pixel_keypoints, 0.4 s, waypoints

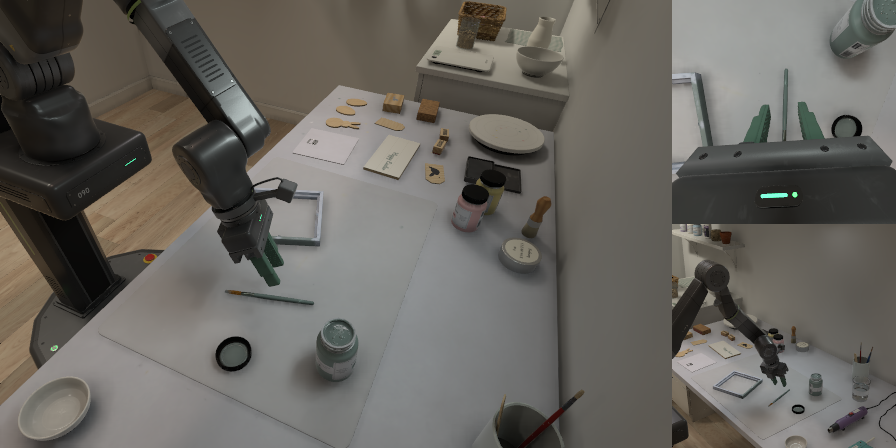R -106 78 673, 32 76 56, -2 60 -80, 36. Camera 590, 5 -74 -67

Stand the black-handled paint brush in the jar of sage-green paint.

R409493512444557507436592509
